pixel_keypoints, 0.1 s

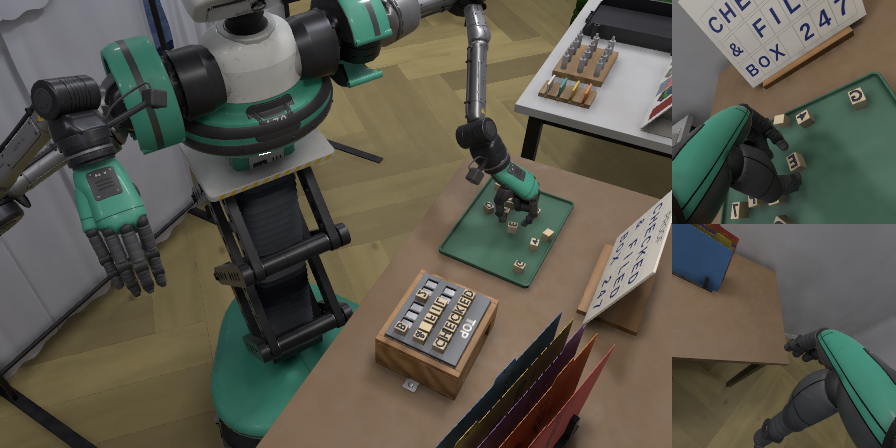R -262 39 822, 5 72 69, 48 59 -65, 96, tips 15 -12 123, 21 106 124, 4 106 125, -13 107 122, -28 104 102. L 383 -10 1296, 6 72 70, -94 -20 28, 17, tips 15 -24 125, 15 -69 125, 7 -44 74, -10 -40 66, -22 -39 59. Base. Camera 954, -5 -71 -70

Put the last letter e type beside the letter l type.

R282441500t500500500i500500500m500500500r500500500 L683432505668494504682498506t500494500i500505500m500500500l500500500
